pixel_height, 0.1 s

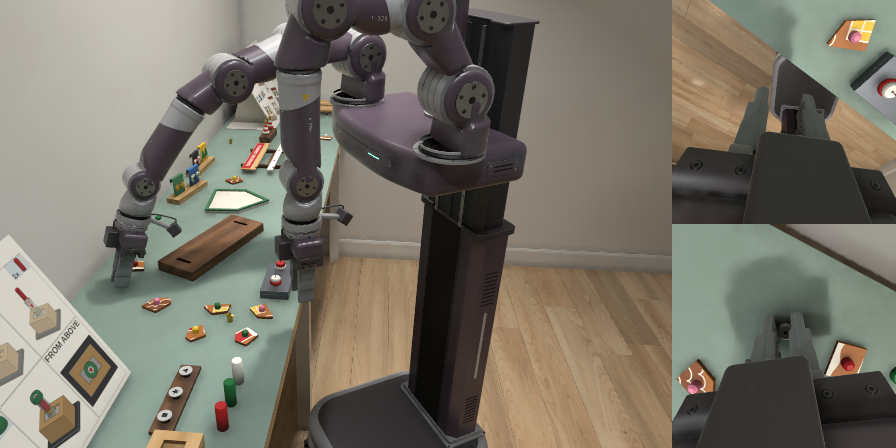R -454 661 1012, -29 94 -18, -51 0 86, 15. L -57 590 873, -1 100 0, -36 0 93, 32. Base. Camera 678, 0 46 89, 100 -1 0

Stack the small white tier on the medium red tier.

R121268044500499500485 L301288089500500500500 B500500500
